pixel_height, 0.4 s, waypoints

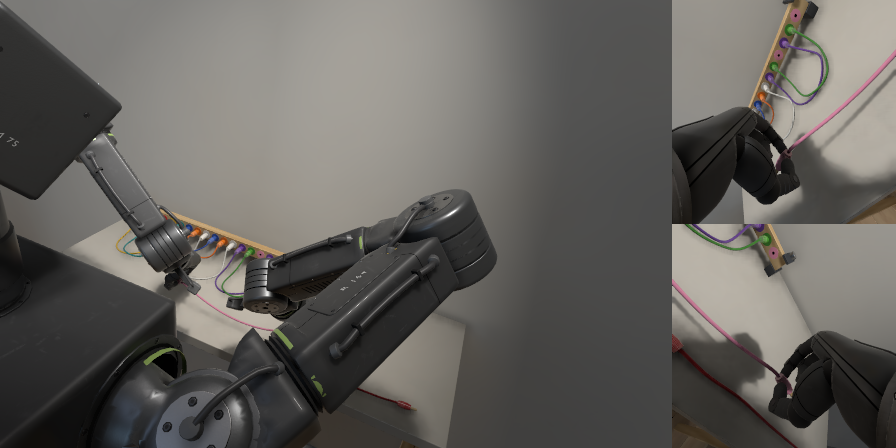R 40 591 586, 30 95 -12, 37 0 93, 2, tips 14 27 90, 16 47 92, 5 37 55, -9 34 50, -18 34 44. L -237 592 697, -36 92 13, -35 -1 -94, 2, tips 15 -28 90, 15 -47 91, 6 -38 55, -9 -34 49, -18 -34 45. Base. Camera 647, 8 50 86, 99 -16 0

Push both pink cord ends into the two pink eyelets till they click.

R293310068504457501498t501504499i501496498m500500500r500500500l500500500 L191269067498542496498t500497499i500503499m500500500r500500500l500500500 B500500500
